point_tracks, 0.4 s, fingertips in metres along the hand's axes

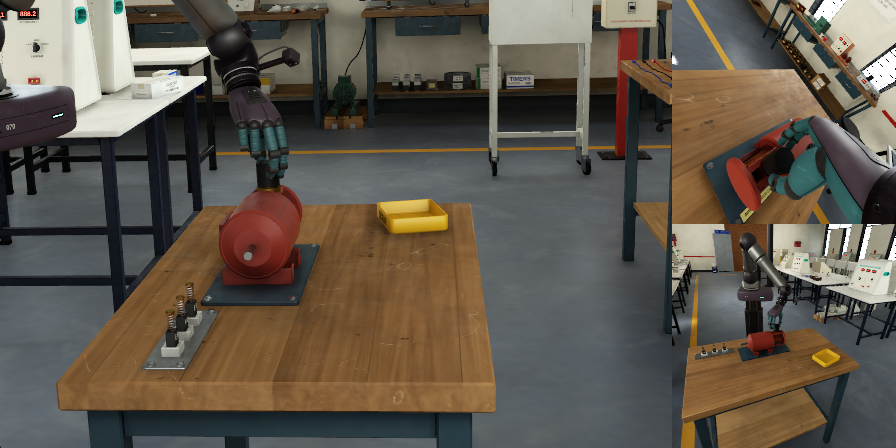R -113 -95 1870, 4 97 26, 41 22 -89, 45, tips 15 17 124, 24 77 125, 7 77 125, -10 40 66, -22 39 60. Base. Camera 531, -3 -97 -25
0: (263.1, 94.9, 1.839)
1: (260.7, 163.1, 1.899)
2: (274.6, 169.8, 1.841)
3 thumb: (0.015, 0.017, 0.124)
4 index: (0.024, 0.077, 0.125)
5 middle: (0.007, 0.077, 0.125)
6 ring: (-0.010, 0.040, 0.066)
7 little: (-0.022, 0.039, 0.060)
base: (0.000, 0.000, 0.000)

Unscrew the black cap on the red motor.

0: (262.5, 95.0, 1.844)
1: (278.4, 163.2, 1.898)
2: (253.0, 170.0, 1.848)
5 middle: (0.007, 0.076, 0.126)
7 little: (-0.021, 0.039, 0.060)
